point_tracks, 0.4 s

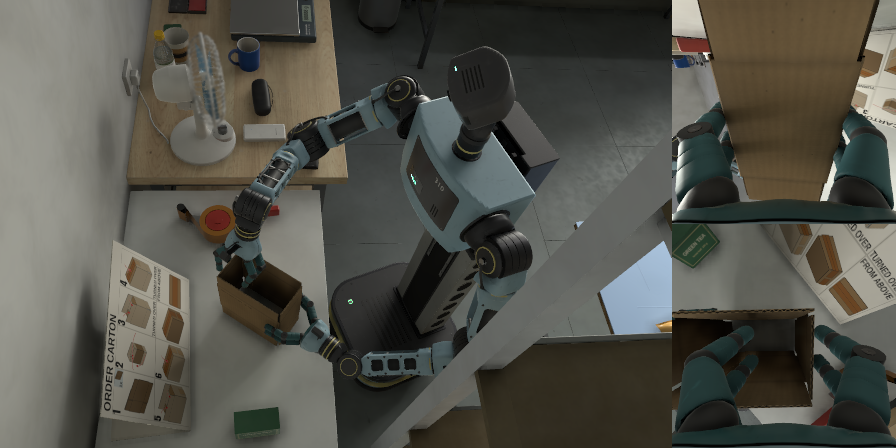R -249 118 1378, -28 72 63, -84 -50 20, 62, tips 18 -39 131, 19 39 131, -19 40 131, -19 -39 131. L -136 236 1450, -80 -55 23, -59 66 -47, 108, tips 19 61 132, 19 -63 131, -19 -63 131, -19 61 132. Base. Camera 1489, 10 -51 -85
0: (244.6, 236.3, 1.302)
1: (249.3, 278.5, 1.370)
2: (223.1, 261.5, 1.386)
3: (0.018, -0.039, 0.131)
4: (0.019, 0.039, 0.131)
5: (-0.019, 0.040, 0.131)
6: (-0.019, -0.039, 0.131)
10: (319.4, 339.7, 1.422)
11: (267.8, 330.4, 1.420)
12: (298.4, 295.0, 1.480)
13: (0.019, 0.061, 0.132)
14: (0.019, -0.063, 0.131)
15: (-0.019, -0.063, 0.131)
16: (-0.019, 0.061, 0.132)
base: (0.000, 0.000, 0.000)

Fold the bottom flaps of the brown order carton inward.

0: (257.6, 248.8, 1.314)
1: (261.6, 290.0, 1.382)
2: (235.5, 273.1, 1.398)
5: (-0.019, 0.039, 0.131)
10: (319.3, 339.8, 1.422)
11: (269.6, 328.4, 1.424)
12: (296.5, 297.1, 1.476)
13: (0.019, 0.050, 0.135)
14: (0.019, -0.043, 0.135)
15: (-0.019, -0.043, 0.136)
16: (-0.019, 0.045, 0.135)
